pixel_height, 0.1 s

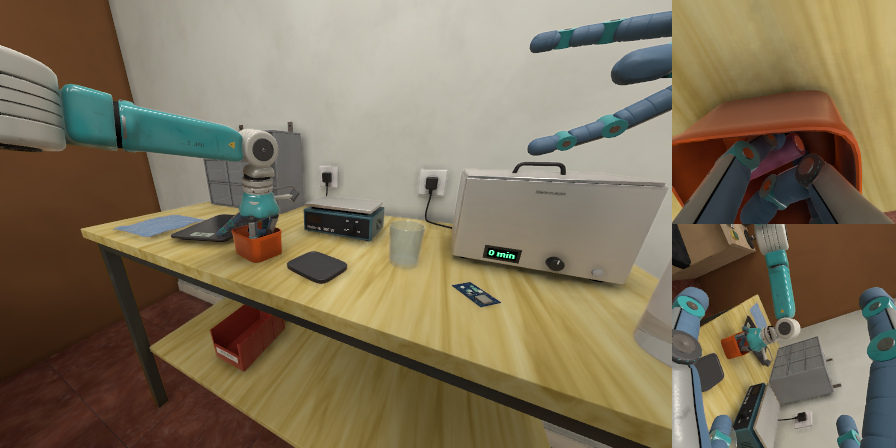R 180 -71 197, -93 7 36, 30 -40 86, 126, tips 0 -73 123, 72 0 123, 0 72 123, -72 0 123. L -175 207 485, -8 99 9, 99 8 -9, 63, tips 0 -23 85, 8 0 127, 0 -99 106, -19 0 129. Camera 232, 0 31 95, 100 0 0

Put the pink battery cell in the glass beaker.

R578049302500500500500 L260242025500500500499t500500500i482500490m500500500r518500493
